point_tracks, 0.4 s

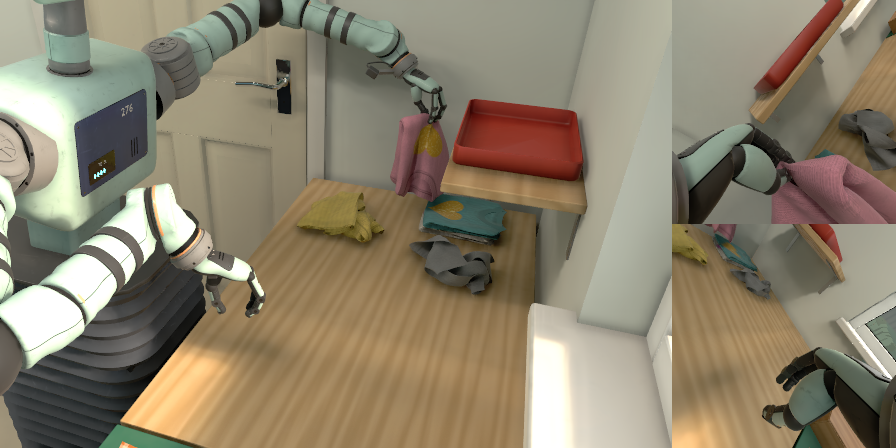R -157 130 880, -2 86 51, 100 -1 5, 30, tips 13 18 104, 18 61 105, 3 61 105. L 213 -241 1287, 16 89 42, -84 -11 54, 0, tips 8 -38 102, 18 -44 105, 1 -48 106. Base. Camera 723, 2 -85 -52
0: (228.7, 241.5, 0.818)
1: (218.4, 306.3, 0.878)
2: (250.6, 305.8, 0.881)
3: (0.013, 0.018, 0.104)
4: (0.018, 0.061, 0.105)
5: (0.003, 0.061, 0.105)
10: (423.3, 64.6, 1.237)
11: (424.0, 117.7, 1.293)
12: (432.1, 117.7, 1.282)
13: (0.008, -0.038, 0.102)
14: (0.018, -0.044, 0.105)
15: (0.001, -0.048, 0.106)
base: (0.000, 0.000, 0.000)

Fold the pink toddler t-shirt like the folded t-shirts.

3: (0.012, 0.019, 0.104)
4: (0.018, 0.060, 0.105)
5: (0.004, 0.060, 0.105)
10: (431.4, 64.9, 1.239)
11: (427.0, 117.4, 1.299)
12: (435.4, 118.0, 1.290)
13: (0.016, -0.060, 0.090)
14: (0.016, -0.026, 0.096)
15: (0.004, -0.037, 0.100)
